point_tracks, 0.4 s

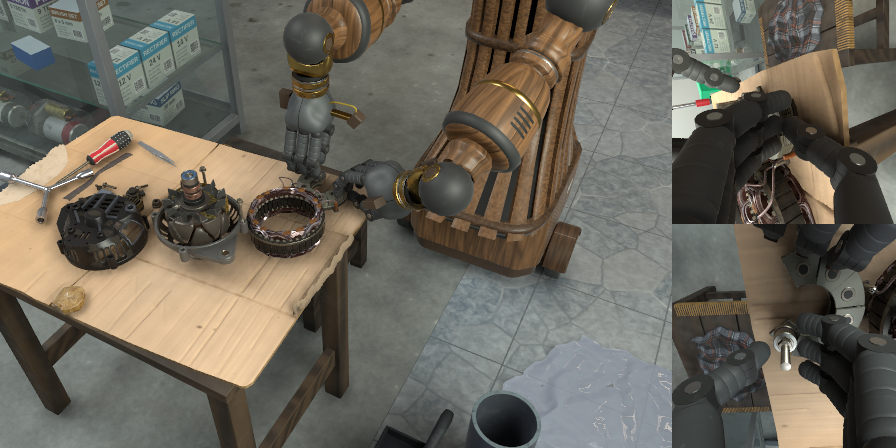R -37 -107 1148, 2 74 67, -44 61 -66, 22, tips 0 -21 145, 23 19 146, 0 19 147, -23 19 147. L 29 -55 1115, -54 -2 84, 36 90 26, 0, tips 0 7 144, 23 -4 146, 0 -7 147, -23 -8 148. Camera 1242, -2 -73 -68
0: (310.7, 102.3, 1.067)
1: (319.3, 155.1, 1.162)
2: (308.2, 168.1, 1.134)
3: (0.000, -0.021, 0.145)
4: (0.023, 0.019, 0.146)
5: (0.000, 0.019, 0.147)
6: (-0.023, 0.019, 0.147)
10: (395.3, 189.6, 1.014)
11: (354.0, 196.2, 1.118)
12: (349.8, 185.5, 1.112)
13: (0.000, 0.007, 0.144)
14: (0.023, -0.004, 0.146)
15: (0.000, -0.007, 0.147)
16: (-0.023, -0.008, 0.148)

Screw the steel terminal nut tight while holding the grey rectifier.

0: (309.9, 102.7, 1.068)
1: (309.1, 155.0, 1.164)
2: (316.7, 168.6, 1.134)
3: (0.000, -0.022, 0.145)
10: (395.3, 190.0, 1.015)
11: (354.2, 196.6, 1.119)
12: (350.0, 185.9, 1.114)
13: (0.000, 0.005, 0.144)
15: (0.000, -0.003, 0.146)
16: (-0.023, -0.004, 0.146)
